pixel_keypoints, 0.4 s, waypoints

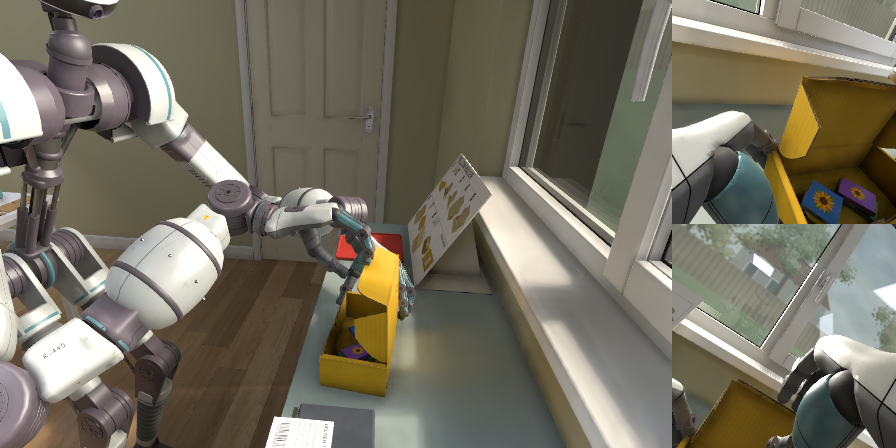R 32 70 754, 63 77 12, 72 -53 -44, 41, tips 21 28 153, 30 89 154, 5 89 153. L 83 177 881, -22 91 -35, -95 -12 28, 118, tips 21 14 151, 30 -128 154, 6 -120 156. Base. Camera 1346, 1 -92 -39

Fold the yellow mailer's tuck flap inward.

R474452497485546518526522504t500484500i500515500m500515501 L546544501510613499563628504t500477504i499516504m500506500 B500500500
